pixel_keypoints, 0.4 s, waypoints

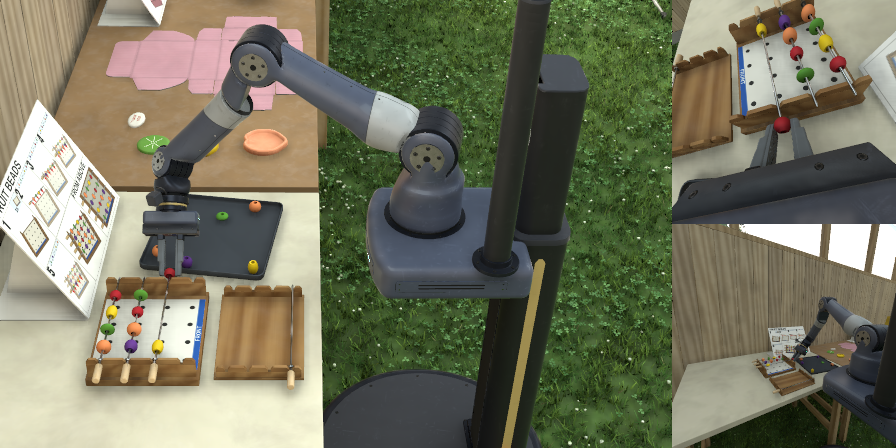R -340 95 2067, 0 99 -14, -100 0 -3, 21. Base. Camera 1376, 2 -80 -60

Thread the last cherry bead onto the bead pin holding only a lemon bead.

R335483493339570493329570494 B500500500
